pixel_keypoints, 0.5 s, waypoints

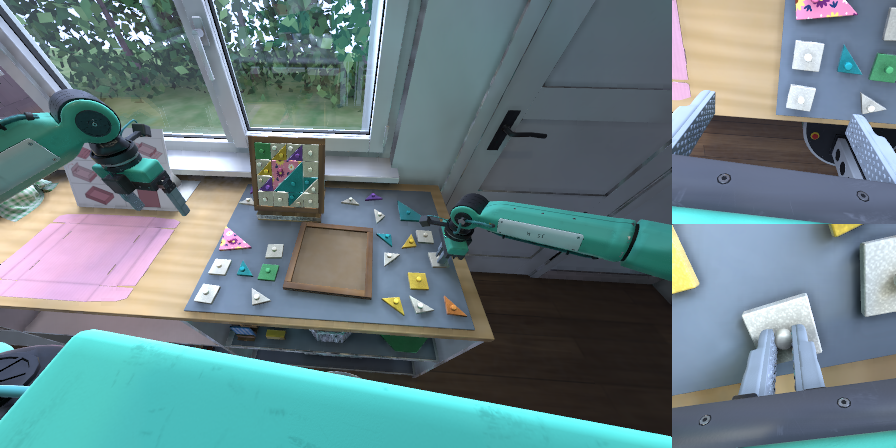R 335 106 716, 0 66 75, 13 -74 66, 14. L -414 -40 528, 0 66 75, 99 11 -10, 110. Base. Head 9 49. Camera 1400, 0 -66 -75

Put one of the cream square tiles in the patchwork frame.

R620507478605549485604538477 L289408499 B500500500
